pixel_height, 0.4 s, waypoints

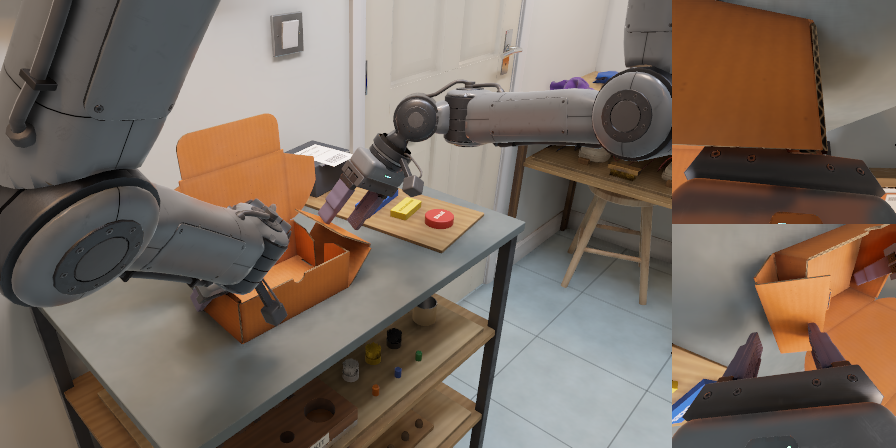R 4 436 821, -57 82 -4, -65 -49 -58, 65. L -203 491 671, -48 76 43, -74 -9 -67, 16. Base. Camera 522, -1 48 88, 100 2 0

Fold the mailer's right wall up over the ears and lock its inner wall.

R317225082520505496475 L208305019502501505493 B500500500
